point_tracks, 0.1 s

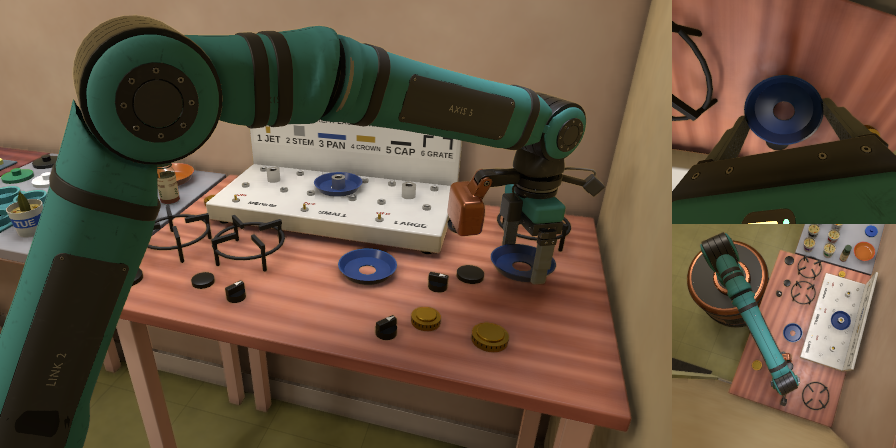R 308 55 869, 2 88 48, 13 47 -87, 101. Camera 522, -2 -88 -48
0: (533.7, 190.2, 0.811)
1: (507.2, 237.8, 0.921)
2: (539.2, 276.9, 0.816)

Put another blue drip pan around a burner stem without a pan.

0: (502.5, 162.8, 0.847)
1: (479.0, 212.3, 0.956)
2: (509.5, 245.4, 0.854)
